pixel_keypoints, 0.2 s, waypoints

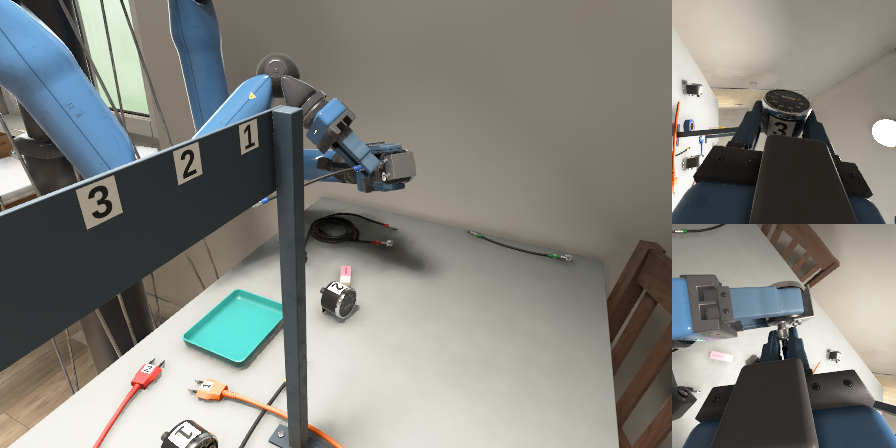R 57 -103 780, 71 70 6, 28 -20 -94, 15. L 103 -101 786, 34 13 -93, -11 -98 -18, 56. Base. Camera 558, 2 -88 -48

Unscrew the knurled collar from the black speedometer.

R479360542529426503535402498 L529414499554387500558442498 B500500500
